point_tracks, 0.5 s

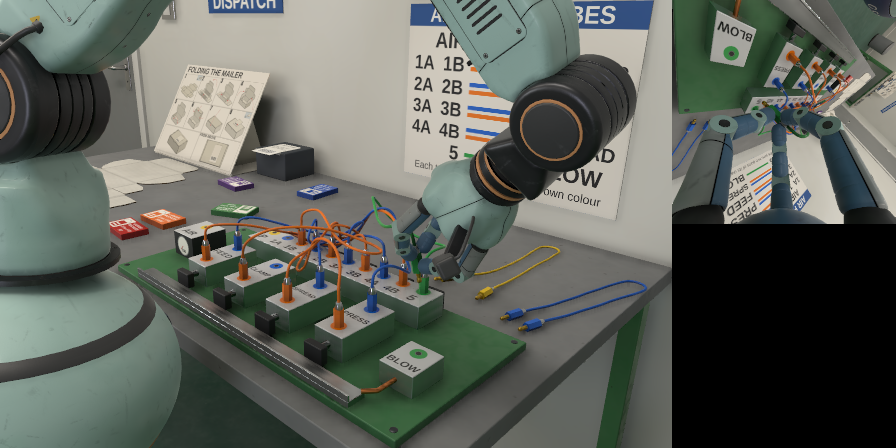R 92 27 658, -36 45 81, -51 -83 23, 11, tips 0 -21 147, 10 -1 145, -11 -1 144. Base. Camera 406, 0 -94 -34
0: (476.6, 194.4, 0.561)
1: (424.4, 258.3, 0.655)
2: (409.2, 235.0, 0.662)
3: (0.000, -0.021, 0.147)
4: (0.010, -0.001, 0.145)
5: (-0.011, -0.001, 0.144)
base: (0.000, 0.000, 0.000)

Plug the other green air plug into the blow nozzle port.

0: (481.4, 264.5, 0.563)
1: (425.5, 314.8, 0.658)
2: (418.3, 298.6, 0.664)
3: (0.000, -0.020, 0.147)
4: (-0.001, -0.002, 0.140)
5: (0.000, -0.002, 0.140)
